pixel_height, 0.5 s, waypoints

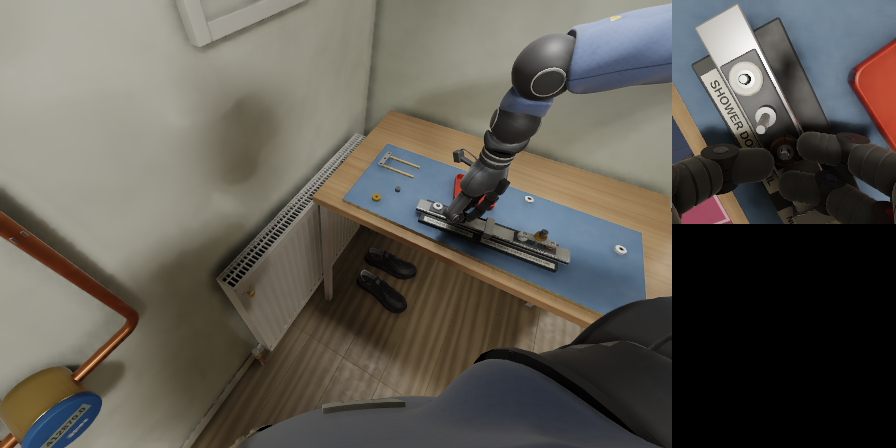R 320 553 464, 0 100 0, 84 0 54, 9, tips 0 -19 159, 15 18 161, -15 7 159. Base. Camera 606, 1 78 62, 100 -1 0

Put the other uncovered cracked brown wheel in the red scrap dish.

R471198109499513502491t500504498i500494497m500500500 B500500500
